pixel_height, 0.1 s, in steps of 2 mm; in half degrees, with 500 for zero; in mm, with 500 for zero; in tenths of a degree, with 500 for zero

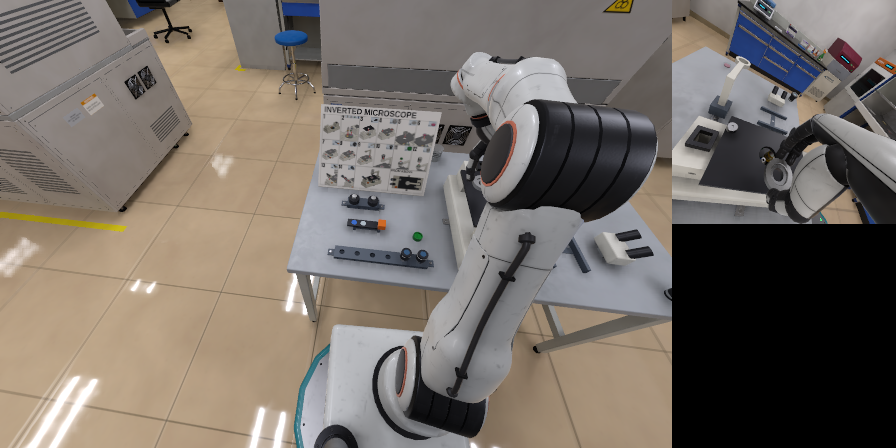R 437 501 532, 0 100 -1, 89 0 -45, 52, tips 21 29 176, 34 102 178, 9 101 177, -15 60 80, -31 60 72. Base. Camera 1435, 0 80 60, 100 0 0

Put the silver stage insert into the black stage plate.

R498184459501492498485t501510498i500494499m500495499r500500499l501499500 B500500500
